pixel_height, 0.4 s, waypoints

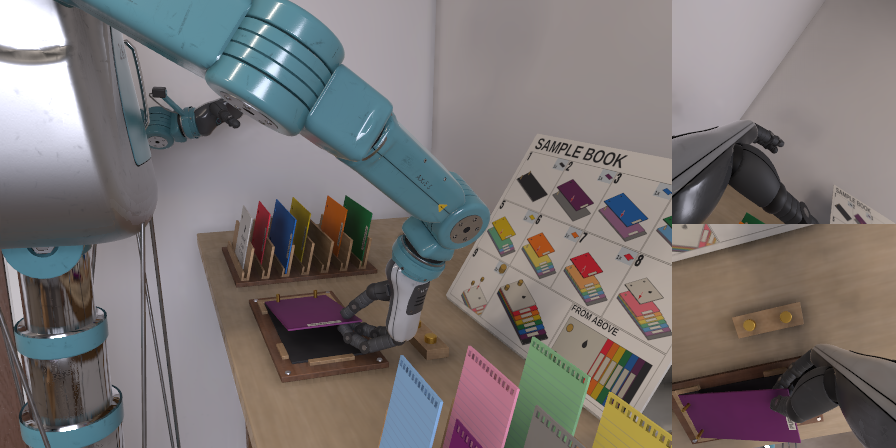R 19 337 784, -73 37 57, 22 92 -32, 1, tips 14 39 124, 21 55 125, 3 55 125. L -154 98 1241, 75 6 -66, -63 34 -69, 96, tips 15 12 123, 21 -106 124, 4 -106 125. Base. Camera 384, 0 25 97, 100 1 0

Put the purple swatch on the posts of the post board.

R352321045479497475512t500494500i500507500m500507500 L256110286 B499500500
